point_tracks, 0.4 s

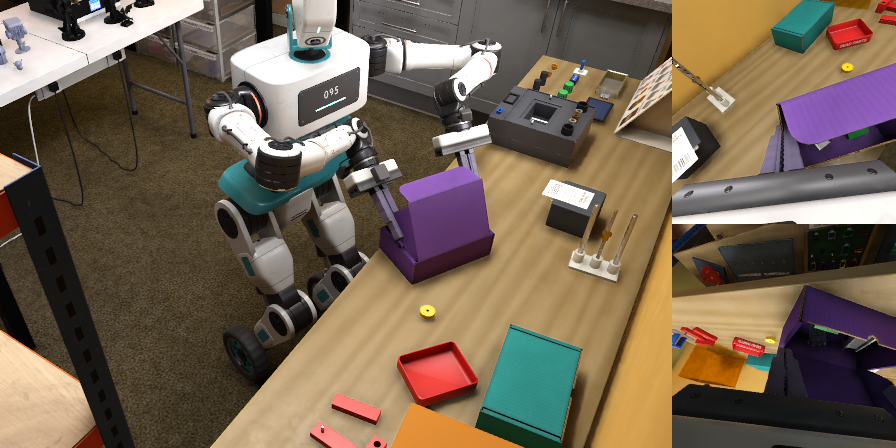R 145 21 1468, 43 90 -10, 79 -32 52, 2. L 336 -63 1542, 25 97 7, -94 26 -21, 2. Base. Camera 1064, 2 -76 -65
0: (375.8, 185.5, 1.480)
1: (394.8, 233.8, 1.462)
2: (402.0, 230.7, 1.473)
10: (462.7, 148.5, 1.534)
11: (470.4, 198.1, 1.540)
12: (478.8, 195.8, 1.544)
base: (0.000, 0.000, 0.000)

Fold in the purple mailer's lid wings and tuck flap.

0: (377.7, 187.0, 1.477)
1: (397.1, 235.3, 1.460)
2: (403.7, 232.4, 1.470)
10: (462.5, 148.8, 1.533)
11: (471.8, 198.1, 1.539)
12: (479.0, 195.9, 1.545)
